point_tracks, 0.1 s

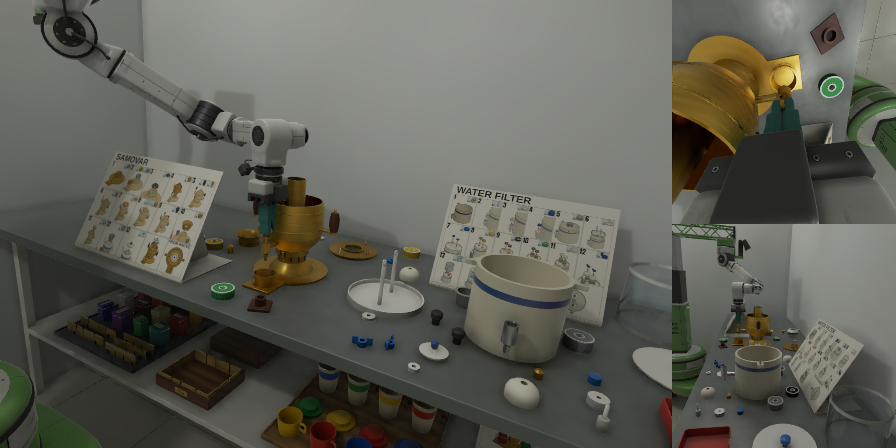R -169 10 1030, -8 95 29, -46 22 -86, 5. Base. Camera 469, 9 -96 -28
0: (267.7, 179.0, 0.995)
1: (269.2, 226.0, 1.040)
2: (263.0, 228.4, 1.019)
base: (0.000, 0.000, 0.000)

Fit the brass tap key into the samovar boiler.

0: (267.8, 179.7, 0.996)
1: (268.6, 226.9, 1.039)
2: (263.6, 228.8, 1.021)
